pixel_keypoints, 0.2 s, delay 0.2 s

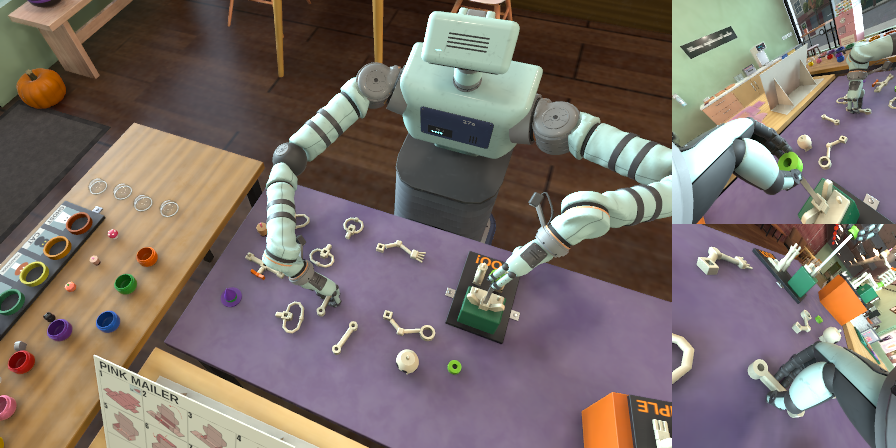R -22 190 1190, 6 57 82, 90 33 -30, 14, tips 13 26 105, 18 52 106, 3 53 105. L 333 103 952, -24 42 87, 70 -55 46, 23, tips 12 -23 104, 17 -58 106, 3 -59 107. Base. Camera 1098, -7 -56 -82

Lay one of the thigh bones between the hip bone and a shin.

R487576501484605502498613500t500500499i501502500m500500500 L688563538659582532651593541t501490498i500505499m500504499 B500500500
